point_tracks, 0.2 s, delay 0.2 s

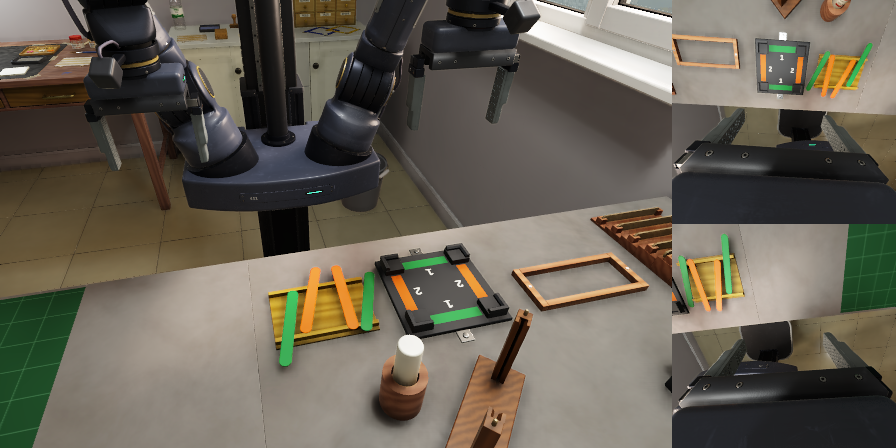R -251 -97 582, -1 79 61, -98 12 -16, 110. L 166 -151 574, -1 79 61, -98 12 -17, 110. Base. Camera 547, 1 -79 -61
0: (133.5, 69.1, 0.508)
1: (205.5, 150.9, 0.592)
2: (109.6, 159.4, 0.571)
10: (471.2, 22.3, 0.501)
11: (409.2, 119.0, 0.564)
12: (495.4, 112.0, 0.585)
base: (0.000, 0.000, 0.000)

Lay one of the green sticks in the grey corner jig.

0: (131.7, 70.1, 0.507)
1: (204.3, 151.7, 0.592)
2: (108.3, 160.4, 0.571)
10: (470.0, 22.7, 0.499)
11: (408.1, 119.6, 0.563)
12: (494.5, 112.3, 0.584)
base: (0.069, -0.063, 0.031)
